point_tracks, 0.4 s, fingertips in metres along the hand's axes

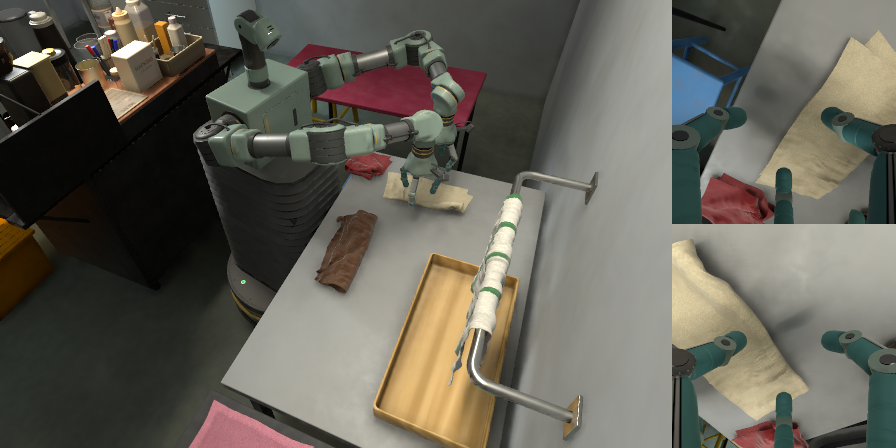R 246 -98 1322, 4 68 73, -99 10 -4, 79, tips 0 -47 146, 41 24 146, -41 24 146. L 331 -208 1423, 5 68 73, 58 57 -58, 79, tips 0 47 146, 41 -24 146, -41 -24 147. Base. Camera 1769, -4 -68 -73
0: (420.2, 159.6, 1.235)
1: (432.2, 189.2, 1.324)
2: (400.0, 192.4, 1.320)
3 thumb: (0.000, -0.047, 0.146)
4 index: (0.041, 0.024, 0.146)
5 middle: (-0.041, 0.024, 0.146)
10: (441.2, 128.4, 1.335)
11: (447.5, 166.9, 1.394)
12: (425.7, 152.1, 1.451)
13 thumb: (0.000, 0.047, 0.146)
14 index: (0.041, -0.024, 0.146)
15 middle: (-0.041, -0.024, 0.147)
base: (0.000, 0.000, 0.000)

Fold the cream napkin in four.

0: (423.7, 166.4, 1.257)
1: (435.1, 194.6, 1.348)
2: (403.7, 198.7, 1.341)
3 thumb: (0.000, -0.048, 0.146)
5 middle: (-0.042, 0.024, 0.146)
10: (436.8, 137.3, 1.351)
11: (443.6, 174.7, 1.411)
12: (421.2, 160.2, 1.466)
13 thumb: (0.000, 0.048, 0.146)
14 index: (0.040, -0.023, 0.147)
